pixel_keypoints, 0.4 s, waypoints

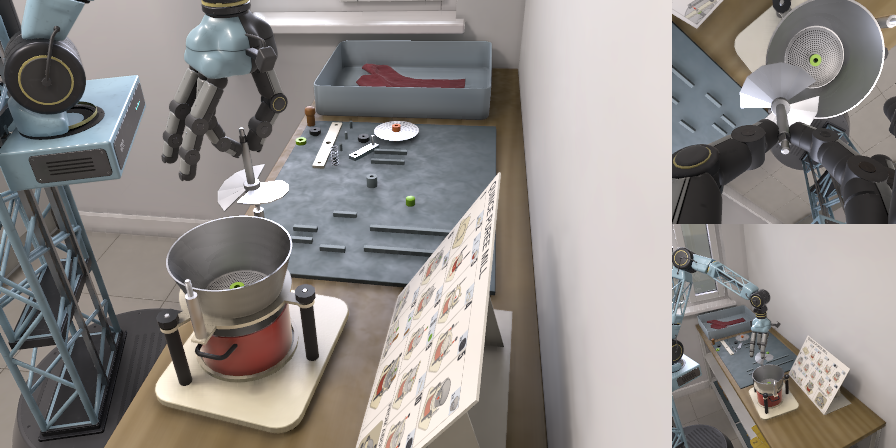R -130 -118 858, 3 84 55, -84 32 -44, 6, tips 0 -16 175, 30 95 176, 0 13 178, -30 97 176. Base. Camera 711, -7 -83 -56

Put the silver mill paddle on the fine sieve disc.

R371330466390451466377458469t500515493i500500500m500478490r500500500 B500500500
